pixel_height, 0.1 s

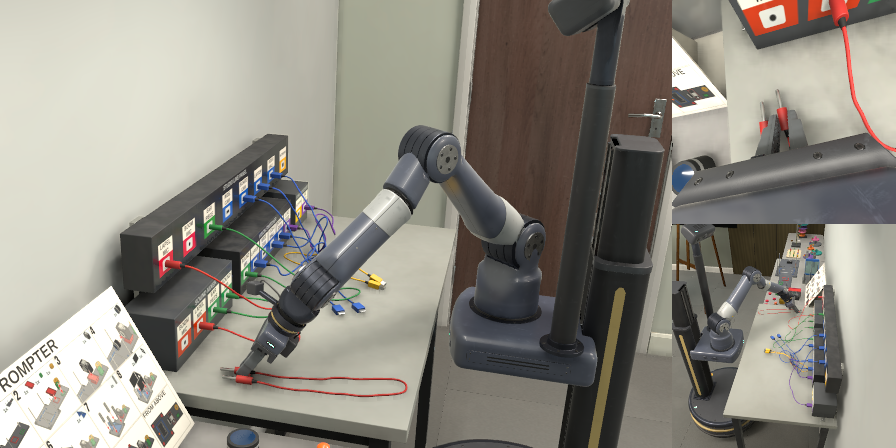R -147 743 1239, -57 82 8, 14 0 99, 14. Base. Camera 758, 1 34 94, 100 -3 0

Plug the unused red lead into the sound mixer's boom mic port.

R245368014500500500486 B500500500
